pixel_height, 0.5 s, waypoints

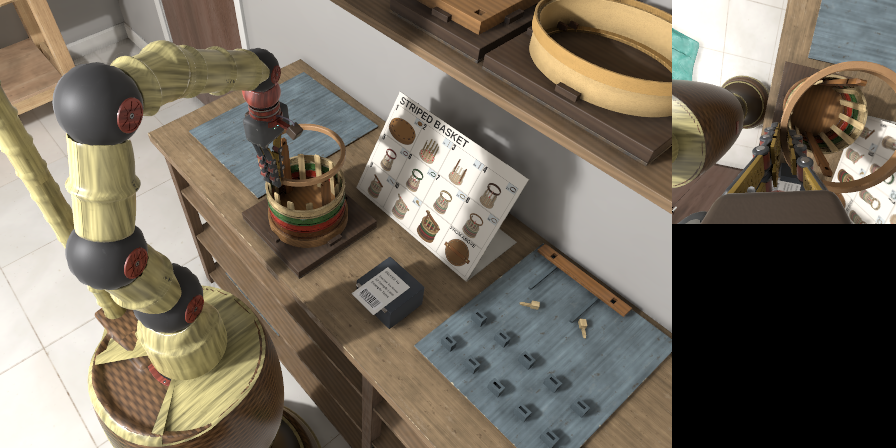R -167 949 944, 1 100 -2, 58 1 81, 11. Base. Camera 1223, -2 77 64, 100 3 0

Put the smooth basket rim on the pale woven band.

R277190219500500500489 B500500500
